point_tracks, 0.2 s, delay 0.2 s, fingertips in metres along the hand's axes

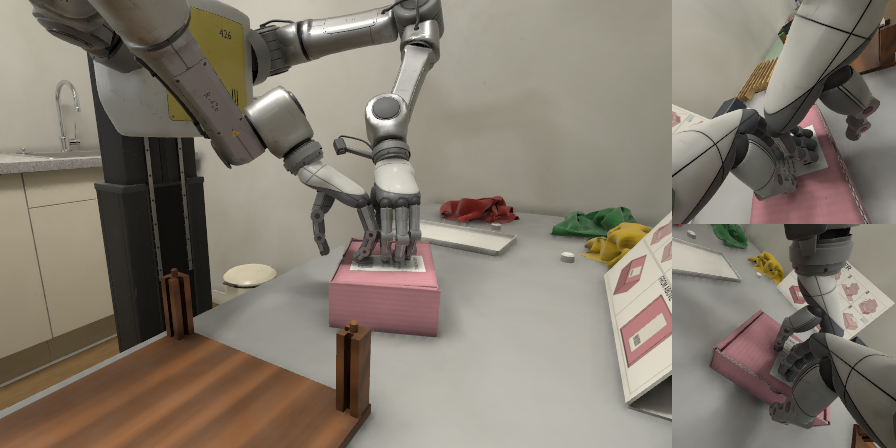R 10 41 636, -4 97 25, 98 8 -17, 42, tips 14 22 134, 25 82 135, 6 79 135, -11 79 131. L 85 42 632, 0 97 26, -10 -26 96, 30, tips 15 -27 134, 25 -74 135, 6 -74 135, -11 -75 132. Base. Camera 1037, 1 -97 -24
0: (344.7, 175.3, 0.607)
1: (322.9, 245.8, 0.641)
2: (359.9, 249.4, 0.631)
3 thumb: (0.014, 0.022, 0.134)
4 index: (0.025, 0.082, 0.135)
5 middle: (0.006, 0.079, 0.135)
6 ring: (-0.011, 0.079, 0.131)
10: (389.0, 175.6, 0.601)
11: (383.1, 243.5, 0.657)
12: (390.0, 253.3, 0.608)
13 thumb: (0.015, -0.027, 0.134)
14 index: (0.025, -0.074, 0.135)
15 middle: (0.006, -0.074, 0.135)
16 ring: (-0.011, -0.075, 0.132)
base: (0.000, 0.000, 0.000)

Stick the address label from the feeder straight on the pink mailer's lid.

0: (344.4, 178.4, 0.607)
1: (322.6, 248.4, 0.641)
2: (357.2, 252.4, 0.632)
3 thumb: (0.013, 0.022, 0.134)
4 index: (0.025, 0.075, 0.136)
6 ring: (-0.011, 0.079, 0.132)
10: (412.3, 179.0, 0.596)
11: (403.6, 246.5, 0.653)
12: (412.3, 257.3, 0.604)
14 index: (0.025, -0.073, 0.136)
15 middle: (0.007, -0.077, 0.137)
